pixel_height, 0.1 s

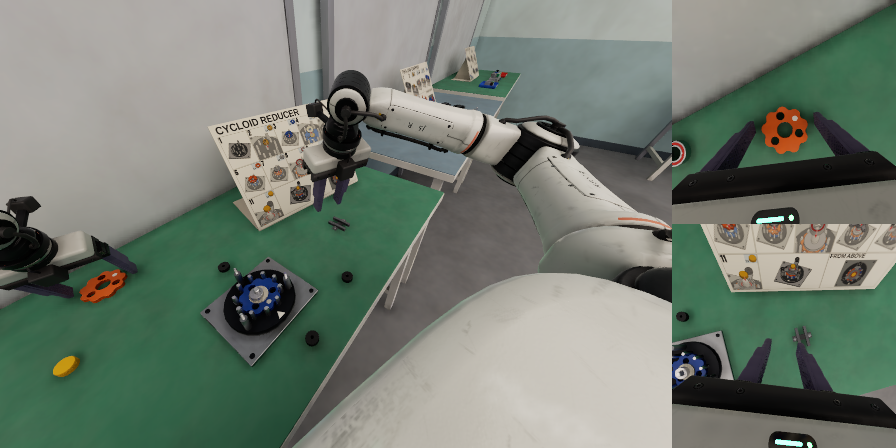R -20 336 454, -16 95 26, 85 0 52, 47. L -548 446 300, -22 92 32, 83 1 55, 108. Base. Camera 465, 0 67 74, 100 0 0

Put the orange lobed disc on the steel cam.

R327201129 L099278019500500499465 B500500500
